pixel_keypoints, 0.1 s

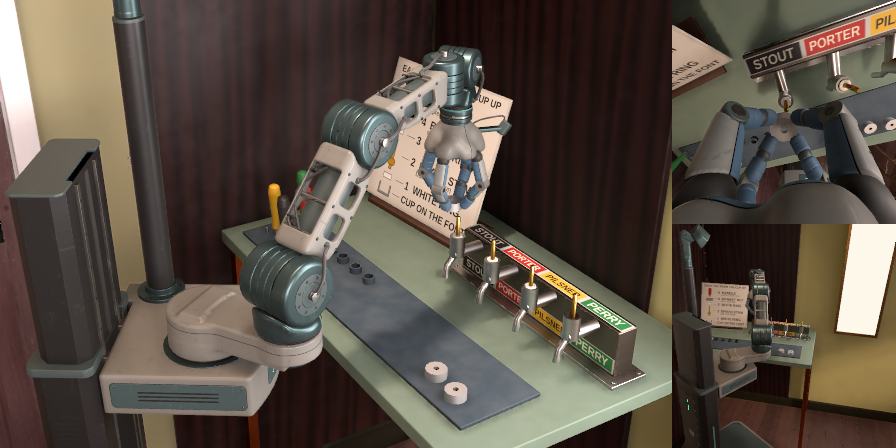R 223 -50 1821, 2 89 46, -54 40 -74, 32, tips 0 -25 157, 25 0 156, 0 25 157, -25 0 156. Base. Camera 1011, -2 -89 -46

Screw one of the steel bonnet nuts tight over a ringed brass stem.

R623382502624462499616473505t500508496i486500494m500486494r514500493 B500500500
